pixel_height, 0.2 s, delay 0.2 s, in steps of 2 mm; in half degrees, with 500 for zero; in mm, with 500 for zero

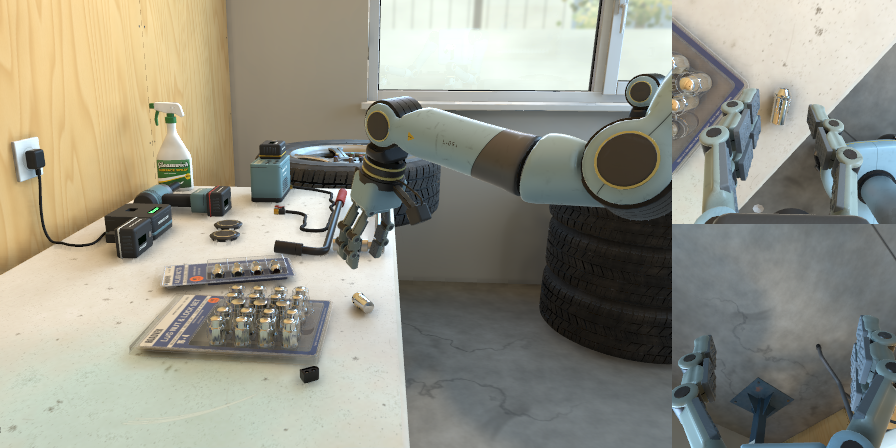R 631 292 1161, 0 100 0, -76 0 -65, 104. L 42 304 857, -18 95 26, 83 0 55, 42. Camera 1135, 0 28 96, 100 0 0

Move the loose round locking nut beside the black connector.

R630200422500500500500 L366276400502523502500
